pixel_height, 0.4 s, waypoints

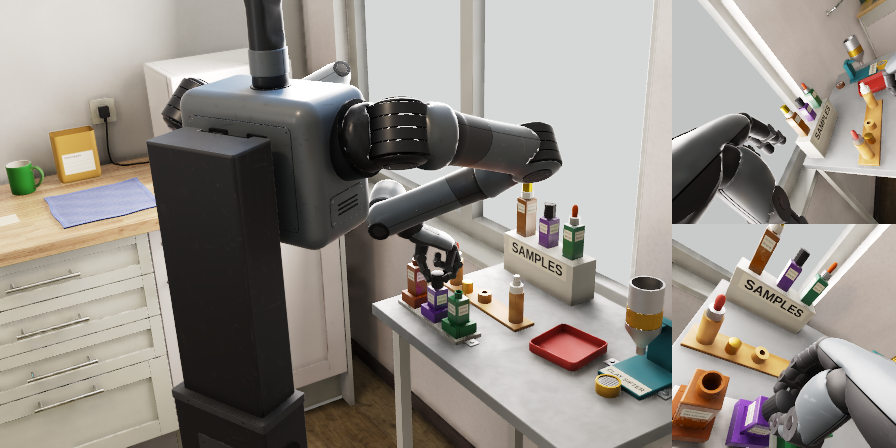R 174 786 1585, 2 100 2, 99 -2 13, 18, tips 14 29 123, 25 64 124, 6 63 124, -14 43 56. L 101 612 1926, 26 96 -9, -91 27 31, 96, tips 17 13 122, 29 -106 123, 6 -107 125, -18 -107 121. Camera 898, -2 38 92, 100 6 0

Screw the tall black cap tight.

R437273112500500500485t507524492i499490497m500488495r500500500 L390153286
